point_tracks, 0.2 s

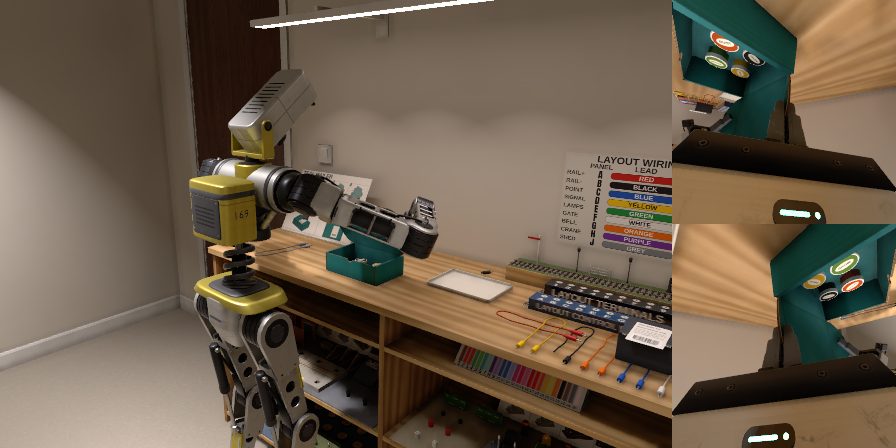R 231 49 1741, -15 46 87, -97 12 -23, 2. L 38 2 1921, 73 68 4, 23 -30 93, 2. Base. Camera 647, -1 -97 -26
0: (413.1, 220.9, 1.636)
1: (406.1, 237.0, 1.744)
2: (399.9, 237.8, 1.738)
10: (321.8, 201.7, 1.916)
11: (345.7, 222.7, 1.931)
12: (344.5, 224.5, 1.911)
base: (0.000, 0.000, 0.000)

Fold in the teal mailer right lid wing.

0: (406.7, 221.6, 1.633)
1: (404.1, 237.3, 1.741)
2: (398.2, 237.7, 1.739)
10: (320.8, 203.4, 1.897)
11: (345.0, 223.5, 1.925)
12: (344.8, 225.1, 1.906)
